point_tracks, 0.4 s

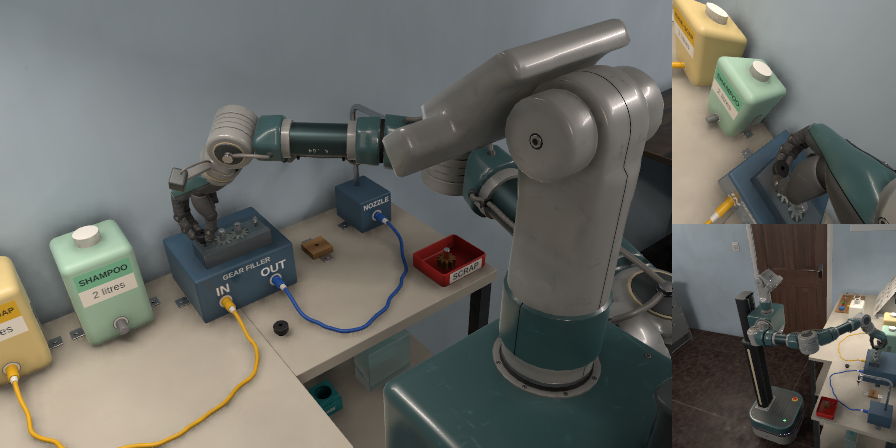R -230 16 1010, 7 83 55, -83 -26 50, 17, tips 15 31 124, 23 63 125, 6 63 125, -10 40 63, -21 39 56. Base. Camera 1491, -7 -84 -54
0: (186.1, 170.4, 0.944)
1: (208.8, 235.0, 1.000)
2: (193.3, 229.3, 1.019)
3: (0.015, 0.031, 0.124)
4: (0.023, 0.063, 0.125)
5: (0.006, 0.063, 0.125)
6: (-0.010, 0.040, 0.063)
7: (-0.021, 0.039, 0.056)
base: (0.000, 0.000, 0.000)

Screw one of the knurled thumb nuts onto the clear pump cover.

0: (185.6, 169.9, 0.944)
1: (203.0, 234.7, 1.001)
2: (198.2, 229.1, 1.017)
3: (0.018, 0.057, 0.114)
4: (0.022, 0.051, 0.121)
5: (0.006, 0.049, 0.120)
6: (-0.010, 0.040, 0.059)
7: (-0.021, 0.040, 0.053)
